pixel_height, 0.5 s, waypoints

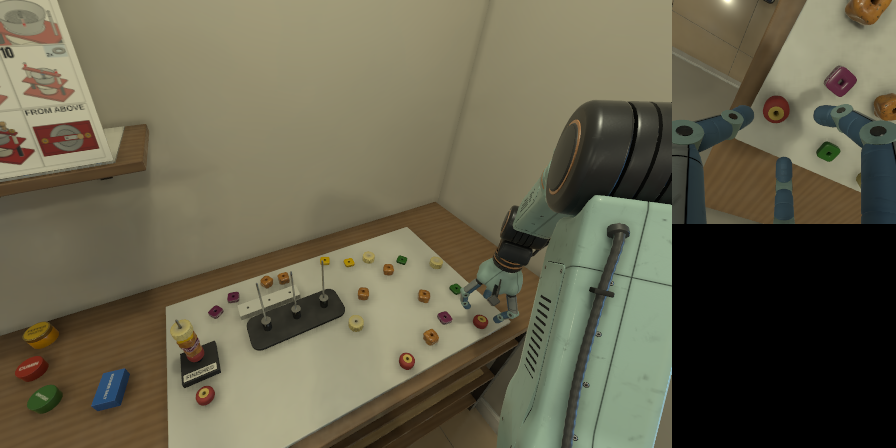R 374 606 446, -1 100 0, -44 -1 90, 64, tips 0 -40 147, 34 20 147, -34 20 147. Base. Camera 695, 0 61 79, 100 0 0

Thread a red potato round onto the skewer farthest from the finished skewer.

R487306085500500499501t500500500i500500500m500500500 B500500500
